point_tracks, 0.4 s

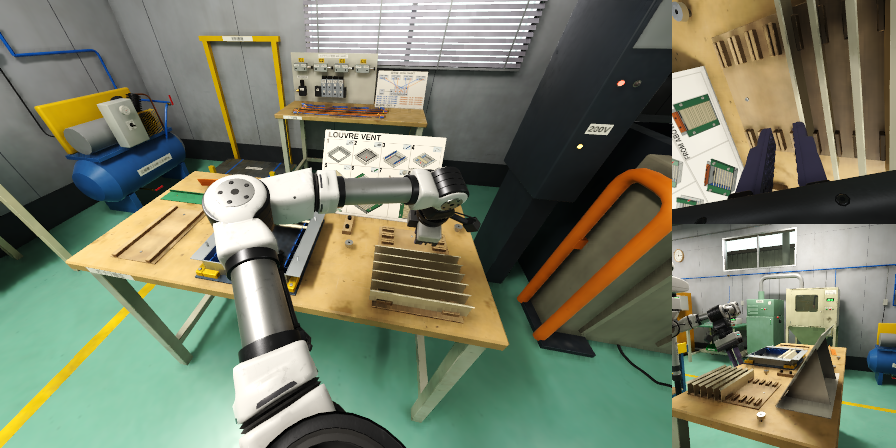R 224 33 649, 9 44 89, -18 89 -42, 19. Base. Head 0 39. Camera 551, 0 -78 -63
0: (429.9, 214.1, 0.542)
1: (418.3, 228.6, 0.658)
2: (417.9, 241.7, 0.641)
base: (0.000, 0.000, 0.000)
head: (-0.001, 0.681)

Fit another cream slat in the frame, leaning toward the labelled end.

0: (462.1, 223.7, 0.543)
1: (445.0, 239.3, 0.656)
2: (445.5, 252.3, 0.638)
